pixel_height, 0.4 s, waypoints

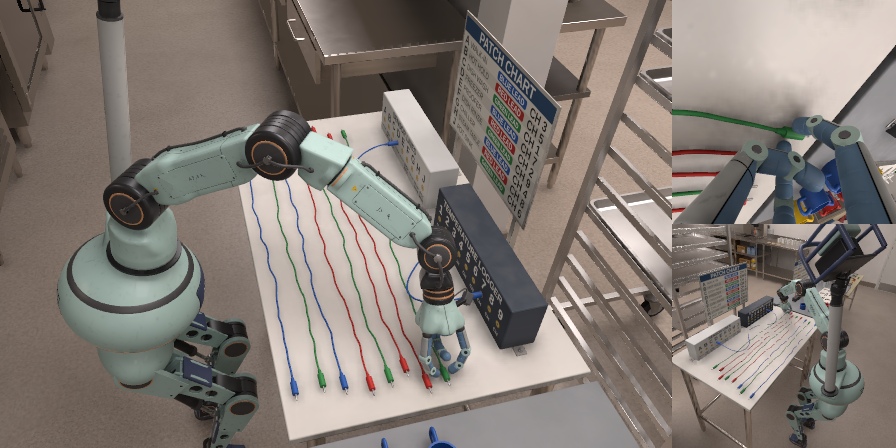R 216 1024 679, 10 91 -41, 21 -42 -88, 28, tips 0 28 103, 17 9 146, -17 9 147. Base. Camera 1037, 0 68 73, 100 0 0

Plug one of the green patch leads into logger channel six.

R441366010499500500499i500500500m500500500 B500500500
